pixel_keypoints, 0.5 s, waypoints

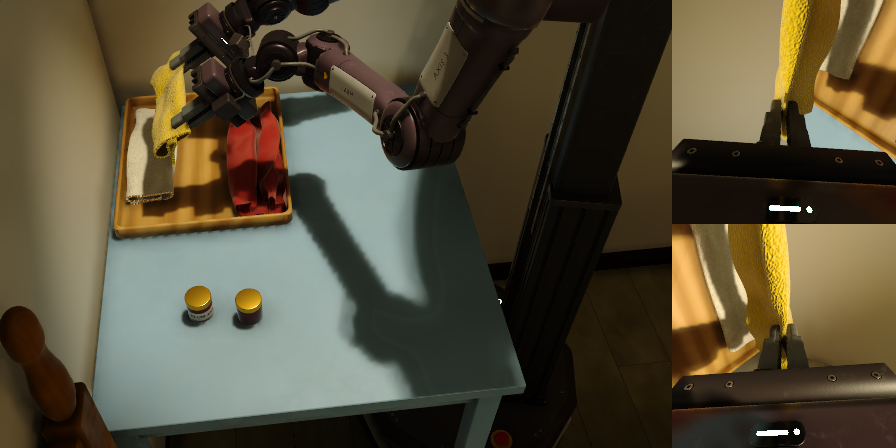R -286 -288 1373, -82 47 33, -56 -51 -65, 6. L -260 -169 1266, -81 47 34, 55 45 70, 6. Base. Camera 1039, 0 -66 -75

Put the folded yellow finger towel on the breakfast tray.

R399206495354269497342252494 L406291495355353494346343497 B513501478
